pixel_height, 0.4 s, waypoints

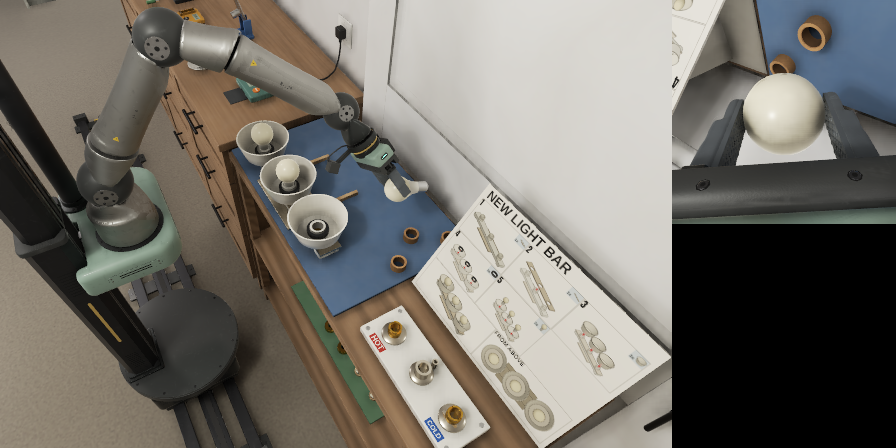R 144 786 730, 58 77 -25, -41 54 73, 58. Base. Camera 953, 0 78 62, 100 -1 0

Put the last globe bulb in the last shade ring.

R377188174455455515496
